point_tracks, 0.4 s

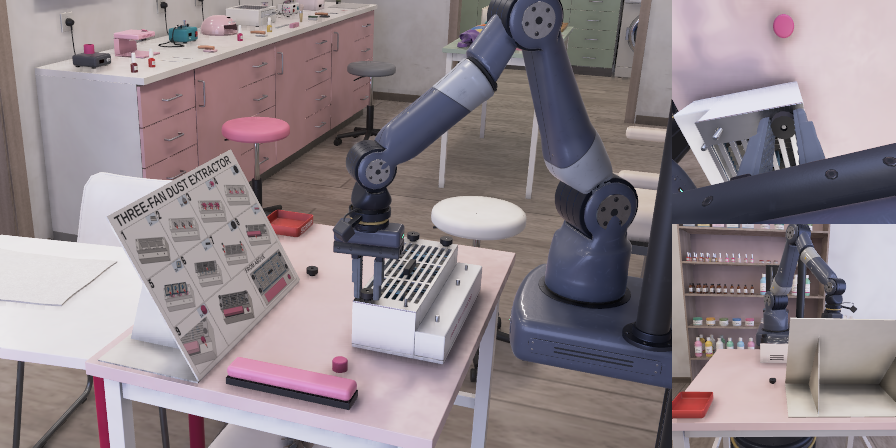R 54 114 1420, -1 93 36, -97 -10 24, 22. Base. Camera 718, 2 -94 -35
0: (368.4, 224.1, 1.378)
1: (378.7, 291.3, 1.415)
2: (354.6, 288.3, 1.425)
base: (0.000, 0.000, 0.000)

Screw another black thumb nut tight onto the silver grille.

0: (368.9, 223.9, 1.378)
1: (374.4, 292.6, 1.410)
2: (359.7, 286.7, 1.431)
